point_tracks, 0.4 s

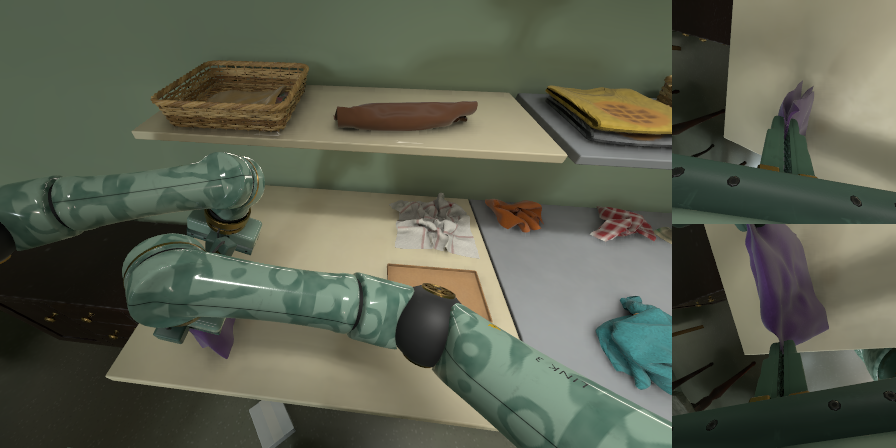R -239 157 435, -35 49 80, 92 33 20, 3. L -227 67 525, -37 61 70, 92 33 19, 3. Base. Head 6 46. Camera 1406, 0 -70 -72
0: (182.2, 299.8, 0.338)
1: (183.4, 316.2, 0.432)
2: (197.7, 319.8, 0.437)
10: (225.9, 218.9, 0.442)
11: (227.1, 258.2, 0.528)
12: (215.3, 254.6, 0.523)
base: (0.000, 0.000, 0.000)
head: (0.101, 0.800)

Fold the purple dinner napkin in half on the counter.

0: (182.4, 299.6, 0.339)
1: (182.8, 315.9, 0.433)
2: (198.2, 319.9, 0.438)
10: (226.3, 218.9, 0.442)
11: (227.8, 258.3, 0.528)
12: (215.0, 254.3, 0.523)
